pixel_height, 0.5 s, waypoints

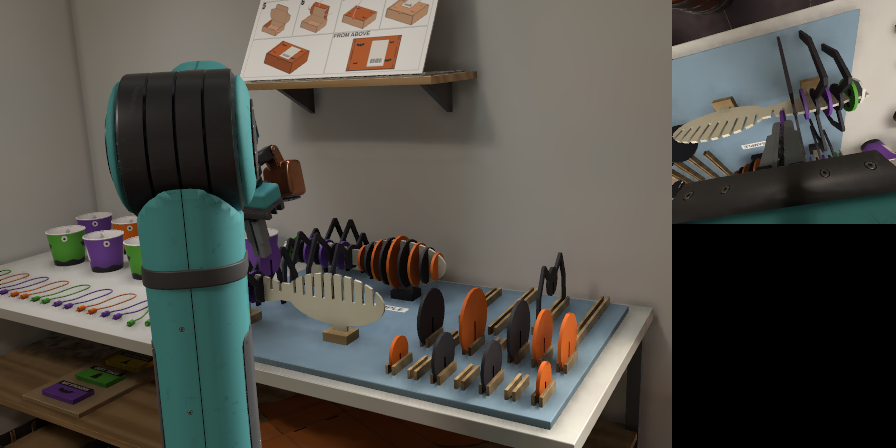R -147 313 1202, 14 96 22, -84 0 54, 4. Camera 475, -1 22 97, 100 6 0

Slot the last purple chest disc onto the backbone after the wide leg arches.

R262258145500500500497
